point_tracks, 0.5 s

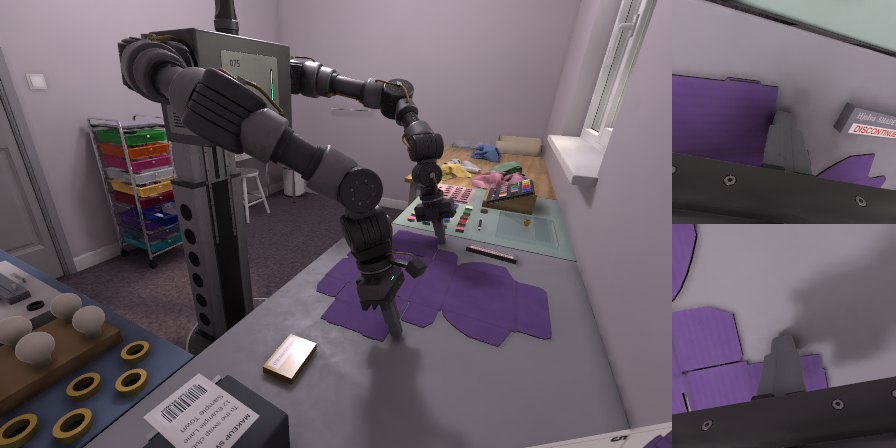R 114 200 616, 30 93 21, -47 33 -82, 0. L 326 49 985, 29 93 21, 83 -13 -54, 0. Base. Camera 1197, 2 -92 -39
0: (377.4, 271.0, 0.591)
1: (395.9, 324.0, 0.624)
2: (392.6, 330.2, 0.608)
10: (432.2, 201.9, 0.960)
11: (444.1, 238.5, 0.980)
12: (437.6, 239.2, 0.991)
base: (0.000, 0.000, 0.000)

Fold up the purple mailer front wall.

0: (337.9, 260.8, 0.626)
1: (356.8, 311.5, 0.660)
2: (352.6, 317.1, 0.644)
10: (409.6, 198.3, 0.989)
11: (421.4, 233.9, 1.010)
12: (415.3, 234.6, 1.021)
